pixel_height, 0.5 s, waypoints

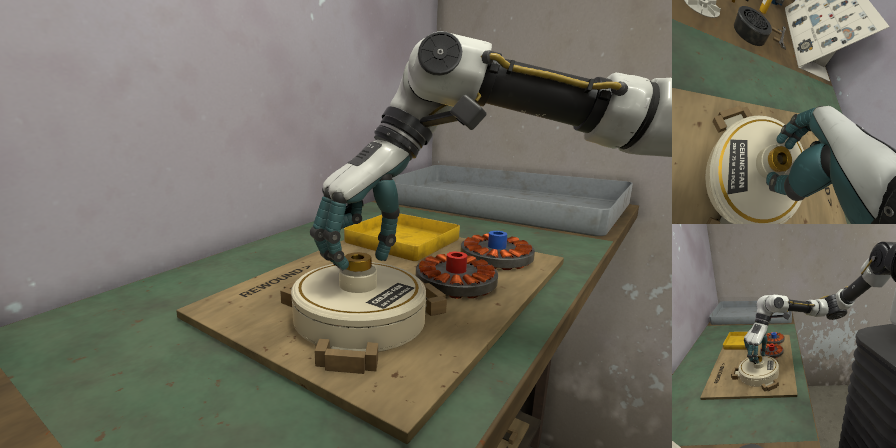R 25 190 506, 0 100 0, -94 0 -35, 40, tips 15 18 124, 23 73 125, 6 74 125, -10 40 62, -22 40 57. Base. Camera 295, -1 29 96, 100 3 0

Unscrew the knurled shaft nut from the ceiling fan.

R358253105500613501499t500501499i500500500m500500500r500500503l500500503 B500500500
